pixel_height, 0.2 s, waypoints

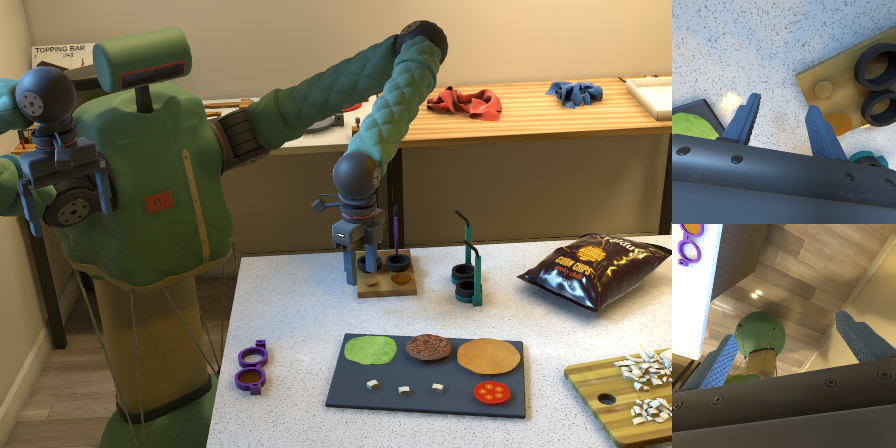R -468 610 1311, 0 100 0, -80 0 -60, 110. L 2 863 1526, 0 100 0, 63 0 77, 52. Base. Camera 936, -3 44 90, 100 6 0

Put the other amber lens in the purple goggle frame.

R071216325500500500500 L380265067501500500500 B500500500
